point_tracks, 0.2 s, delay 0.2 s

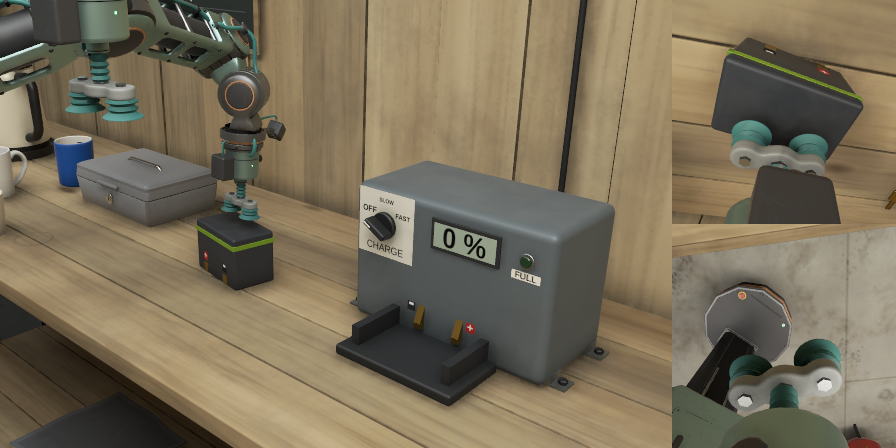R -193 -93 636, -1 93 36, 82 21 -54, 40. L -151 -17 1202, -7 95 32, -68 -28 68, 0. Camera 510, 1 -94 -35
0: (88.1, -40.2, 0.594)
1: (80.3, 107.2, 0.652)
2: (127.4, 117.0, 0.620)
10: (241.8, 137.1, 1.164)
11: (235.6, 210.3, 1.209)
12: (243.1, 213.7, 1.195)

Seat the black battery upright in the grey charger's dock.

0: (87.0, -40.5, 0.593)
1: (79.2, 107.2, 0.651)
2: (126.4, 116.9, 0.619)
10: (245.4, 148.8, 1.174)
11: (238.2, 221.1, 1.217)
12: (244.7, 224.7, 1.203)
